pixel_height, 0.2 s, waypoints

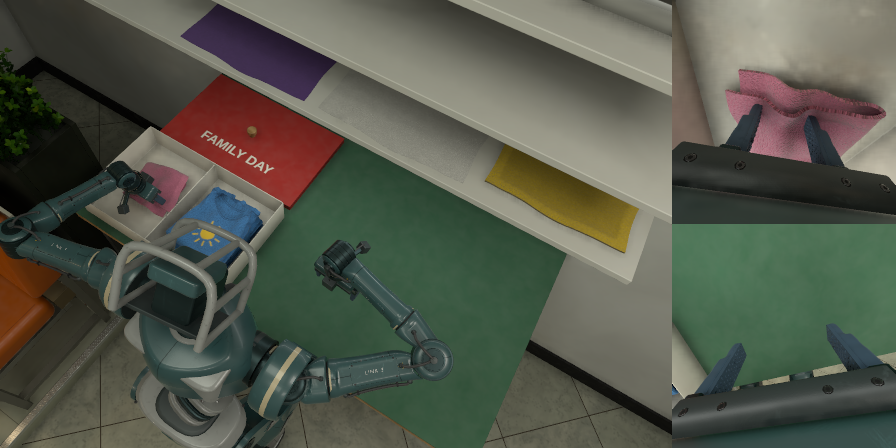R 68 1241 517, 3 100 9, 81 3 -59, 101. L -509 1386 865, 14 96 26, -86 -1 51, 53. Base. Camera 1420, 5 87 49, 100 -5 0

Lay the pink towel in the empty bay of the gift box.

R336283179 L153196031499500499490 B500500500
